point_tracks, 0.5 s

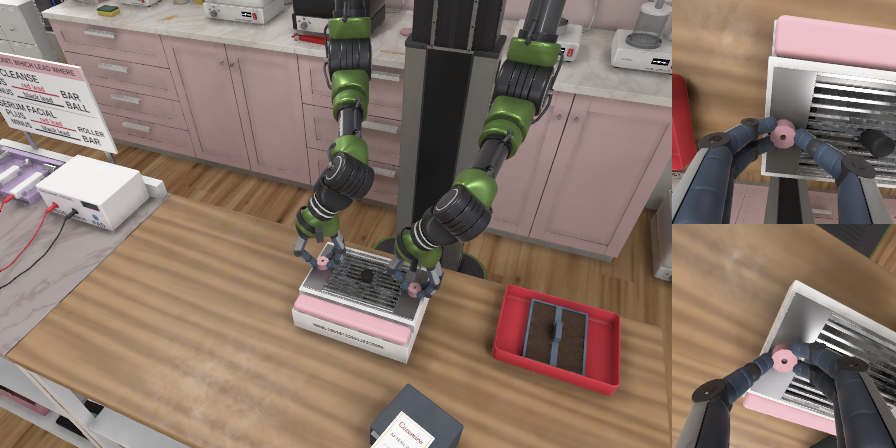R -31 81 1054, 6 73 68, 99 -13 5, 17, tips 0 -19 144, 12 15 146, -12 15 146. L 164 131 988, 6 73 68, -93 -21 31, 17, tips 0 18 144, 12 -16 146, -12 -16 146. Base. Camera 887, -5 -73 -69
0: (316.4, 219.7, 0.972)
1: (313.0, 260.3, 1.054)
2: (329.5, 258.0, 1.055)
3: (0.000, -0.019, 0.144)
4: (0.012, 0.015, 0.146)
5: (-0.012, 0.015, 0.146)
10: (416.9, 245.6, 0.907)
11: (404.8, 283.6, 0.994)
12: (422.1, 288.2, 0.982)
13: (0.000, 0.018, 0.144)
14: (0.012, -0.016, 0.146)
15: (-0.012, -0.016, 0.146)
base: (0.000, 0.000, 0.000)

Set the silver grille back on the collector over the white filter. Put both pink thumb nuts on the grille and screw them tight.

0: (317.4, 219.5, 0.971)
1: (319.0, 255.7, 1.061)
2: (323.9, 262.0, 1.046)
3: (0.000, 0.009, 0.130)
4: (0.012, -0.005, 0.136)
5: (-0.012, -0.005, 0.137)
10: (418.0, 245.6, 0.905)
11: (413.0, 281.7, 0.995)
12: (414.2, 290.0, 0.979)
13: (0.000, -0.008, 0.131)
14: (0.012, 0.004, 0.138)
15: (-0.012, 0.003, 0.138)
